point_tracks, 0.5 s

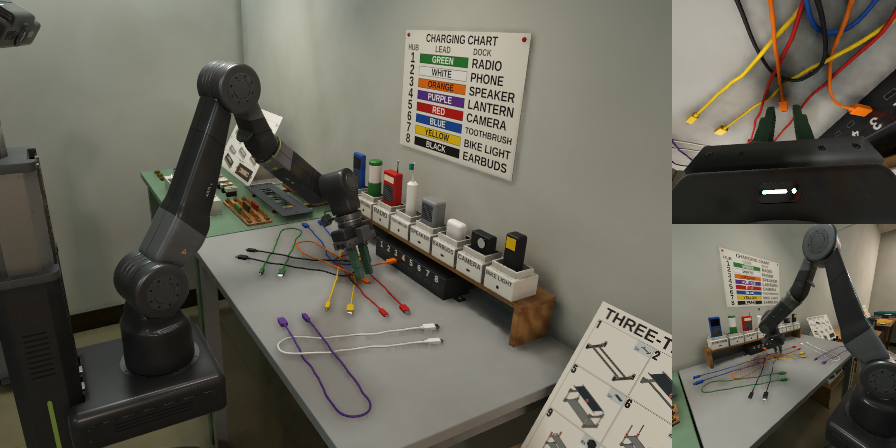R 70 119 1325, 27 96 9, 66 -26 71, 25. Base. Camera 610, 1 -93 -36
0: (349.9, 224.5, 1.313)
1: (357.4, 273.4, 1.309)
2: (368.4, 267.6, 1.340)
base: (0.000, 0.000, 0.000)

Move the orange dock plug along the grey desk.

0: (350.0, 228.4, 1.316)
1: (357.1, 277.2, 1.313)
2: (368.1, 271.3, 1.344)
